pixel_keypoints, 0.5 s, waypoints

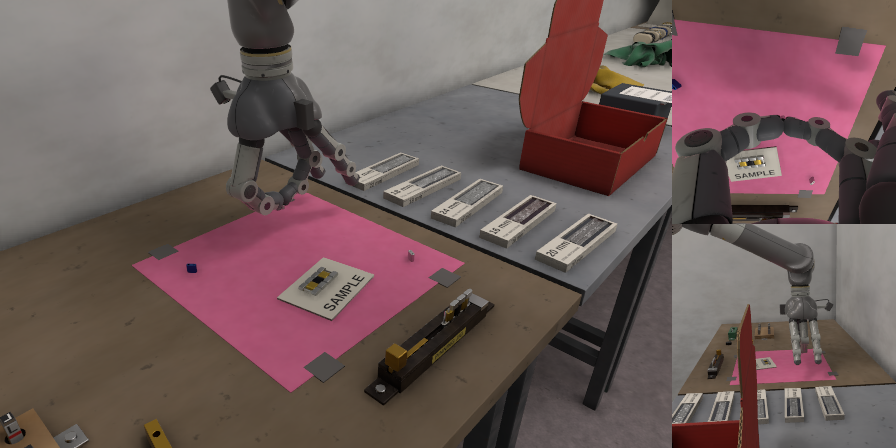R -74 -29 712, 3 85 52, 65 -42 63, 0, tips 0 -12 158, 30 105 171, 0 8 160, -30 113 167. Base. Camera 379, 0 -87 -49

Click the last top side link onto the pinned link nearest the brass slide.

R498368376498514382500502391t500513492i500496503m500482488r500491506 B500500500
